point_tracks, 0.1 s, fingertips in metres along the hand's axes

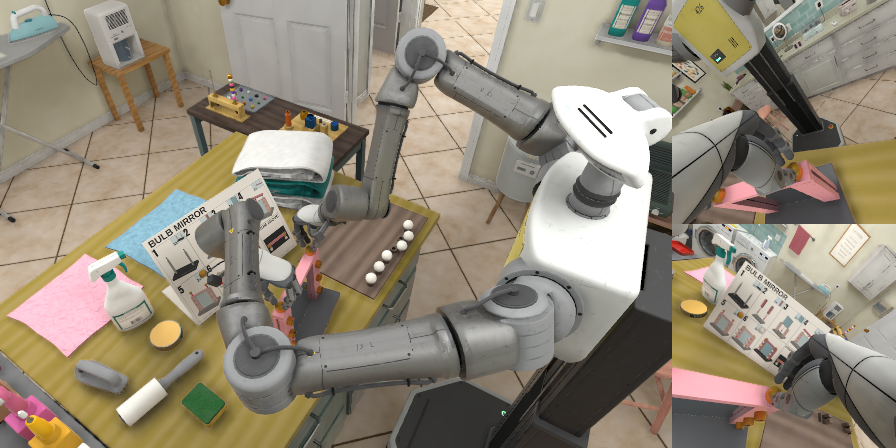R -70 52 1150, 1 69 72, -75 -47 46, 12, tips 16 37 134, 25 66 135, 7 66 136, -11 44 71. L -132 181 1028, 1 69 72, -100 -6 7, 12, tips 16 -37 134, 26 -66 136, 7 -65 135, -11 -43 71. Base. Camera 1120, -1 -69 -72
0: (306.0, 210.5, 1.063)
1: (313.0, 245.9, 1.142)
2: (304.0, 239.8, 1.157)
3 thumb: (0.016, 0.037, 0.134)
4 index: (0.025, 0.066, 0.135)
5 middle: (0.007, 0.066, 0.136)
6 ring: (-0.011, 0.044, 0.071)
10: (273.0, 268.4, 0.941)
11: (271.9, 299.2, 1.029)
12: (285.6, 300.2, 1.027)
13 thumb: (0.016, -0.037, 0.134)
14 index: (0.026, -0.066, 0.136)
15 middle: (0.007, -0.065, 0.135)
16 ring: (-0.011, -0.043, 0.071)
base: (0.000, 0.000, 0.000)

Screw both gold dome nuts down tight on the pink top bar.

0: (305.7, 210.6, 1.063)
1: (313.3, 246.0, 1.142)
2: (303.4, 240.0, 1.157)
3 thumb: (0.016, 0.035, 0.135)
4 index: (0.025, 0.065, 0.135)
10: (272.6, 268.7, 0.941)
11: (271.4, 299.8, 1.029)
12: (285.5, 300.1, 1.028)
13 thumb: (0.016, -0.036, 0.134)
16 ring: (-0.011, -0.043, 0.072)
